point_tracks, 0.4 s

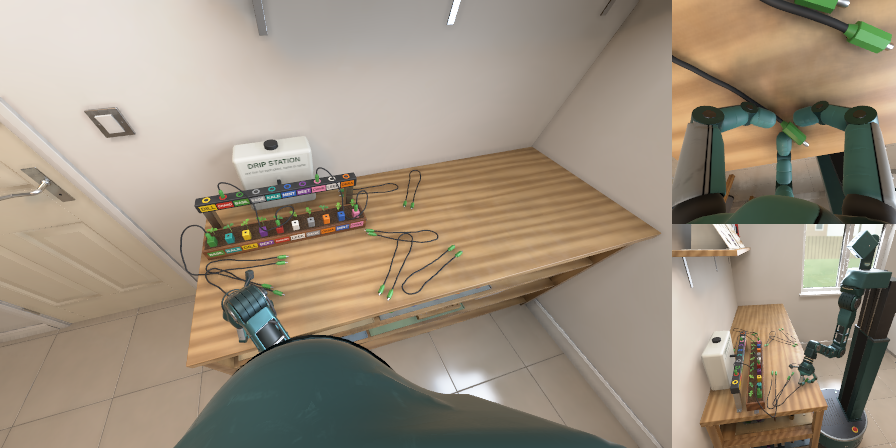R -249 291 679, 0 63 77, 86 39 -32, 24, tips 0 -19 134, 18 10 136, -18 10 136. Base. Camera 709, 0 -64 -77
0: (239.9, 305.2, 0.587)
1: (247.5, 315.3, 0.687)
2: (258.2, 323.0, 0.672)
3: (0.000, -0.019, 0.134)
4: (0.018, 0.010, 0.136)
5: (-0.018, 0.010, 0.136)
base: (0.000, 0.000, 0.000)

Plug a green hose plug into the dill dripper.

0: (240.5, 306.1, 0.589)
1: (248.7, 316.6, 0.688)
2: (258.4, 323.5, 0.675)
3: (0.000, -0.022, 0.136)
4: (0.014, 0.008, 0.136)
5: (-0.014, 0.008, 0.136)
